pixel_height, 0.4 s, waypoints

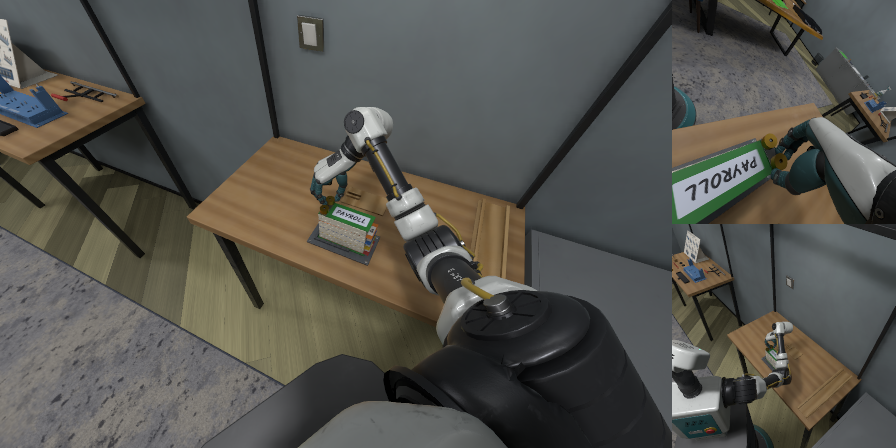R -9 523 521, 0 100 0, -98 1 -20, 20, tips 15 29 125, 24 64 126, 7 64 125, -10 40 66, -21 39 60. Base. Head -34 49. Camera 660, 1 77 63, 100 -1 0

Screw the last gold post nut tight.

R329197138500497500483t501512496i500495498m499496499r500500496l501501496 B500500500 E500500
